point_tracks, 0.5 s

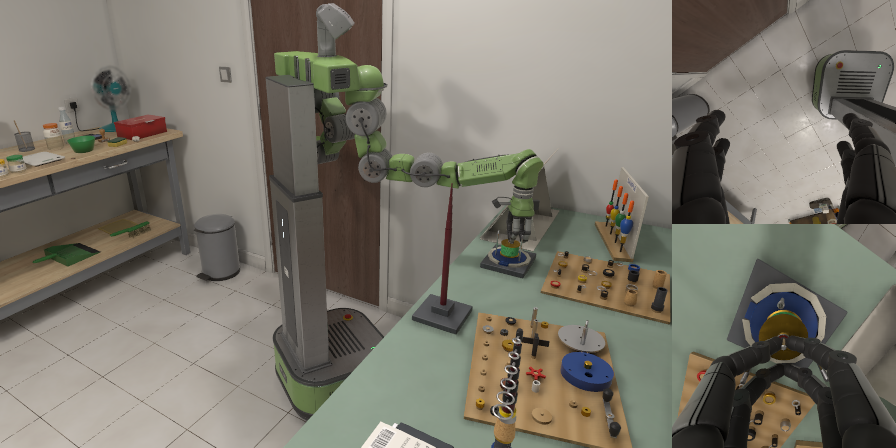R 592 47 1622, 3 91 41, 8 -41 91, 2, tips 18 -8 144, 18 10 145, -18 5 146, -18 -6 146. L -202 -255 2325, 3 91 41, 41 36 -84, 126, tips 18 74 147, 18 -74 147, -18 -74 147, -18 74 147. Base. Camera 820, -3 -91 -41
0: (520.5, 203.4, 1.573)
1: (516.9, 239.0, 1.612)
2: (515.1, 236.0, 1.633)
3: (0.018, -0.008, 0.144)
4: (0.018, 0.010, 0.145)
5: (-0.018, 0.005, 0.146)
6: (-0.018, -0.006, 0.146)
10: (290.3, 143.6, 2.276)
11: (297.3, 172.9, 2.264)
12: (286.9, 164.5, 2.386)
13: (0.018, 0.074, 0.147)
14: (0.018, -0.074, 0.147)
15: (-0.018, -0.074, 0.147)
16: (-0.018, 0.074, 0.147)
base: (0.000, 0.000, 0.000)

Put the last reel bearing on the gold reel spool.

0: (520.4, 203.7, 1.573)
1: (516.7, 239.1, 1.613)
2: (515.1, 236.4, 1.631)
3: (0.018, -0.004, 0.143)
4: (0.018, -0.001, 0.142)
5: (-0.018, -0.004, 0.142)
6: (-0.018, 0.003, 0.142)
10: (291.0, 143.3, 2.274)
11: (298.0, 172.7, 2.262)
12: (287.5, 164.1, 2.384)
